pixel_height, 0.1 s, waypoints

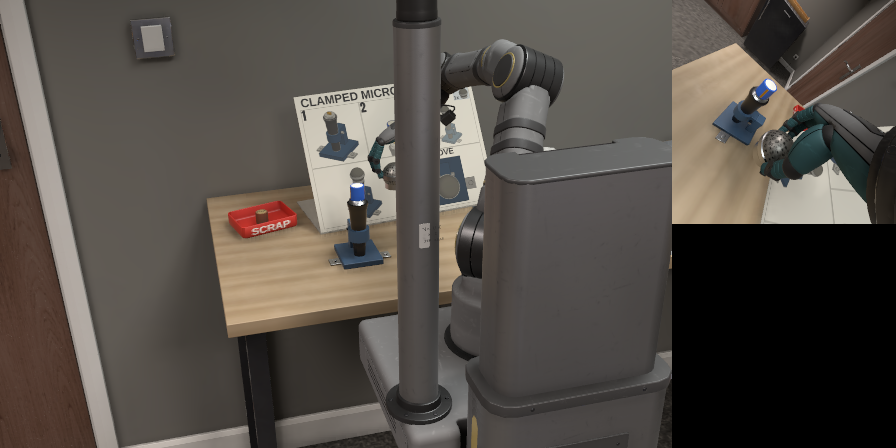R 89 548 1429, 0 100 0, -100 0 -4, 45, tips 13 9 105, 18 66 105, 3 66 106. Base. Camera 706, -2 42 91, 100 5 0

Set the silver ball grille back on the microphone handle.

R383154200500469500485t501521496i499489498m500492498 B501500500
